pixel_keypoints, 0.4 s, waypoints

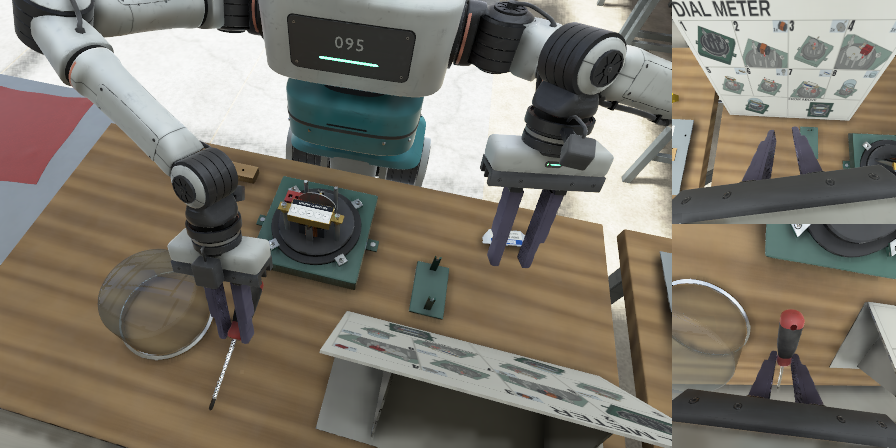R -154 163 648, 2 84 53, 96 13 -24, 26. L 239 43 579, -4 81 58, -100 -6 3, 30. Base. Camera 1586, 1 -54 -84

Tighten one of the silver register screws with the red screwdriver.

R372492438404589444412596439 L645402469596511491649519486 B500500500
